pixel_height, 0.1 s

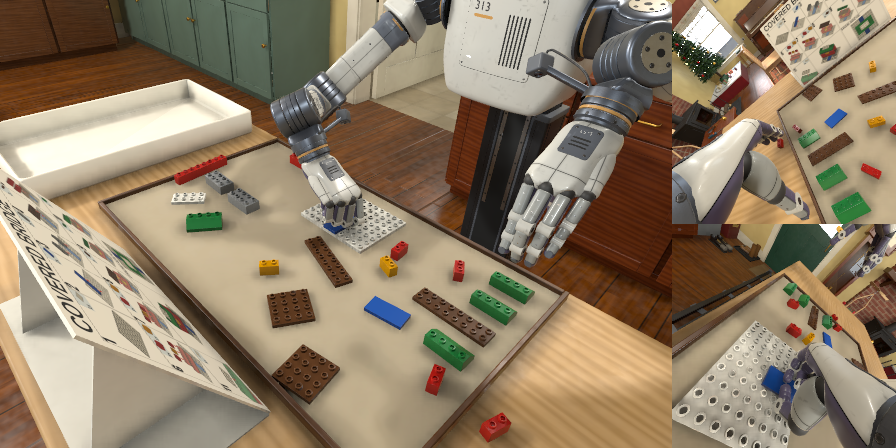R 22 507 693, 0 100 -2, 70 -1 -72, 0, tips 17 38 102, 19 56 102, 6 44 67, -10 40 59, -21 40 54. L 261 338 467, 0 100 0, 72 0 69, 96, tips 15 12 123, 21 -106 124, 4 -106 125, -13 -107 122, -28 -104 102. Base. Camera 519, 2 59 81, 100 -3 0

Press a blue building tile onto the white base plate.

R339218026502500500506t500493504i498509505m500500505r500500503l501499502 L531228180500500500500 B500500500
